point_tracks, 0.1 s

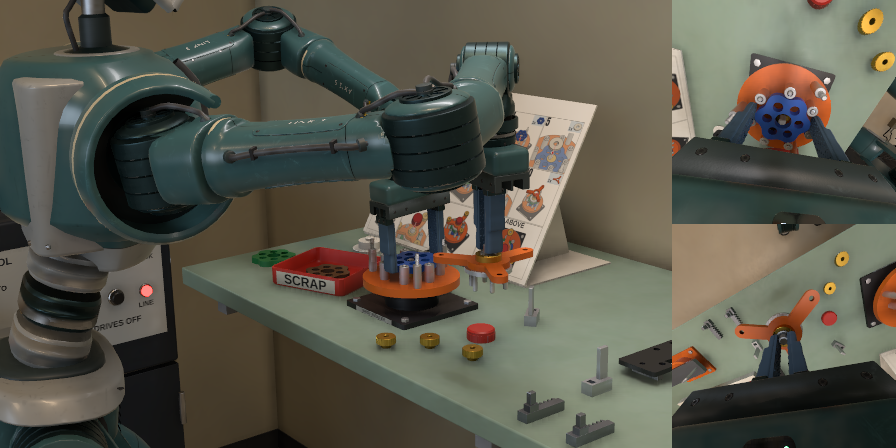R 185 20 1355, 4 96 27, -37 -23 90, 11. L 113 48 1626, 8 95 29, -82 23 -53, 74. Base. Camera 554, -4 -96 -26
0: (487.5, 142.4, 1.323)
1: (494.7, 243.0, 1.341)
2: (482.0, 236.7, 1.369)
10: (407.6, 175.9, 1.591)
11: (387.0, 263.8, 1.601)
12: (437.4, 248.0, 1.651)
base: (0.000, 0.000, 0.000)

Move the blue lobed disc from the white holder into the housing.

0: (487.3, 141.4, 1.323)
1: (492.3, 240.9, 1.346)
2: (484.0, 236.8, 1.364)
10: (407.4, 179.4, 1.592)
11: (389.8, 266.4, 1.605)
12: (434.8, 251.9, 1.650)
